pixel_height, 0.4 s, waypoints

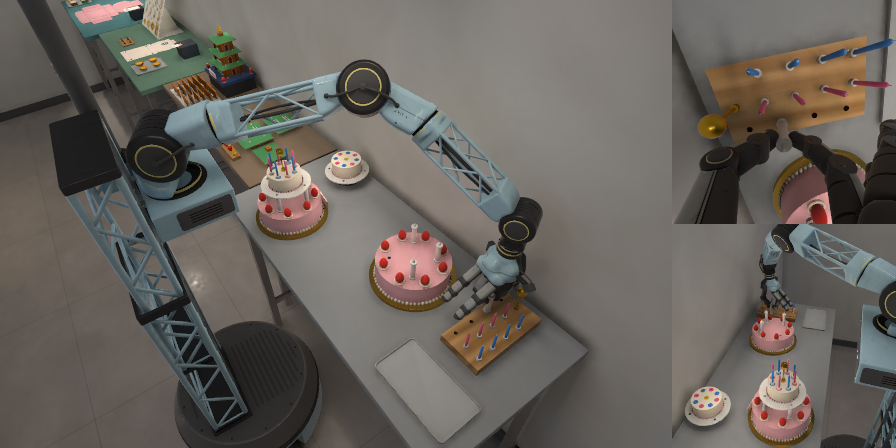R 347 983 707, -8 100 -3, -94 -8 -34, 9, tips 0 -18 176, 30 122 160, 0 14 178, -30 121 160. Camera 1075, -5 69 72, 100 8 0

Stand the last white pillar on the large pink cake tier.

R490291109500500500491t500512495i500487510m500482492r500488510
